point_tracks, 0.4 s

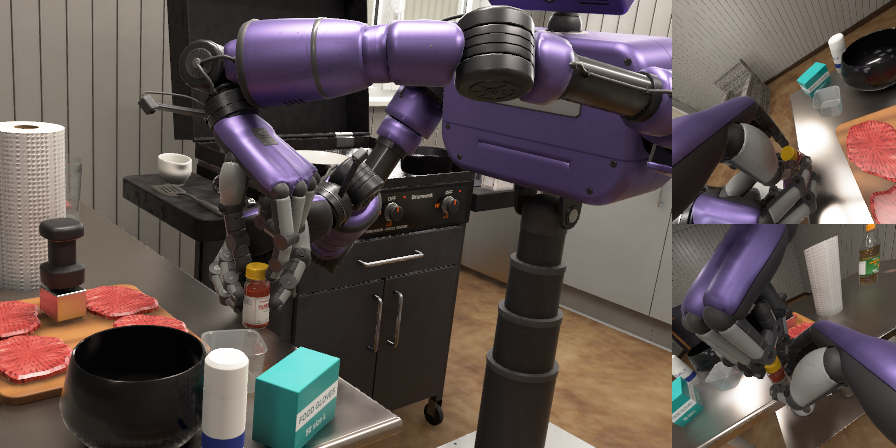R -132 121 1229, -7 77 -63, -100 -9 1, 35, tips 27 51 217, 41 112 219, 11 111 219, -18 75 98, -39 73 89. L -127 64 1204, -8 96 27, -80 -22 55, 19, tips 27 -51 217, 27 -113 219, 11 -79 110, -17 -74 98, -39 -74 89. Camera 462, 8 -96 -27
0: (265.6, 238.8, 1.304)
1: (272.3, 296.6, 1.228)
2: (239.8, 293.7, 1.229)
3: (0.027, 0.051, 0.217)
4: (0.041, 0.112, 0.219)
5: (0.011, 0.111, 0.219)
6: (-0.018, 0.075, 0.098)
7: (-0.039, 0.073, 0.089)
10: (261.7, 190.9, 1.172)
11: (248.9, 259.1, 1.215)
12: (266.6, 265.1, 1.193)
13: (0.027, -0.051, 0.217)
14: (0.027, -0.113, 0.219)
15: (0.011, -0.079, 0.110)
16: (-0.017, -0.074, 0.098)
17: (-0.039, -0.074, 0.089)

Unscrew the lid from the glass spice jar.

0: (265.8, 239.0, 1.304)
1: (268.1, 296.4, 1.228)
2: (244.3, 294.3, 1.229)
3: (0.030, 0.075, 0.211)
4: (0.040, 0.100, 0.216)
5: (0.011, 0.100, 0.215)
6: (-0.017, 0.075, 0.098)
7: (-0.038, 0.073, 0.089)
10: (262.0, 191.5, 1.173)
11: (253.2, 258.4, 1.223)
12: (262.8, 267.0, 1.186)
13: (0.027, -0.048, 0.217)
14: (0.027, -0.116, 0.219)
15: (0.011, -0.078, 0.110)
17: (-0.039, -0.074, 0.088)
